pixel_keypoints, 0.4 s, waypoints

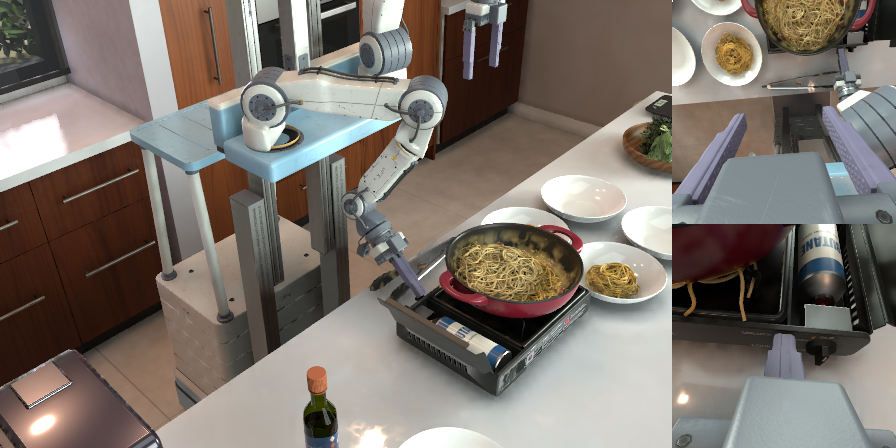R 188 152 1582, 56 82 -11, -71 41 -57, 0. L 302 -327 1457, 4 83 55, -71 41 -57, 80. Camera 1081, -4 -83 -55

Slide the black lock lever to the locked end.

R552541506585603506579610506 L647178500
